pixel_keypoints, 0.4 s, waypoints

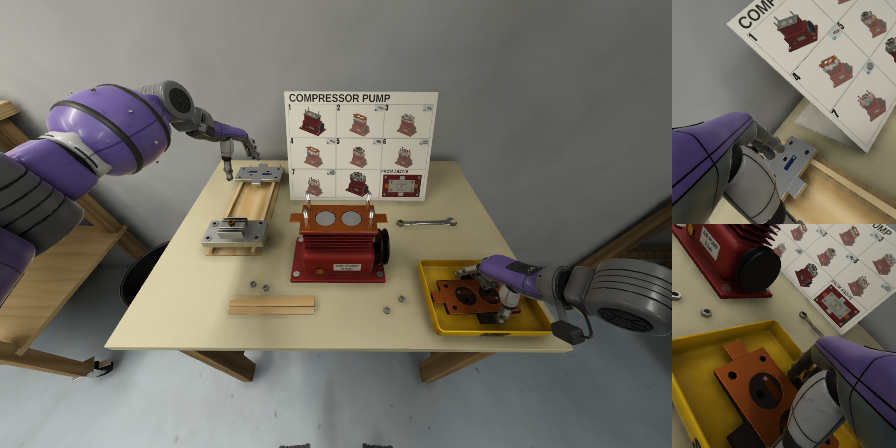R 305 151 481, 0 66 75, -44 -68 59, 68, tips 15 -10 124, 15 104 124, 6 43 74, -10 41 66. L -258 -164 625, 1 66 75, -44 68 -59, 93, tips 15 7 124, 21 -101 126, 4 -101 126, -12 -101 122. Base. Head 0 48. Camera 477, 0 -67 -74

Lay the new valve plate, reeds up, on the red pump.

R703498285681593319637537337t500500500i500499500m500501499r500500500 L391347500394427504419397496t500499500m500500500r500500500 B500500500
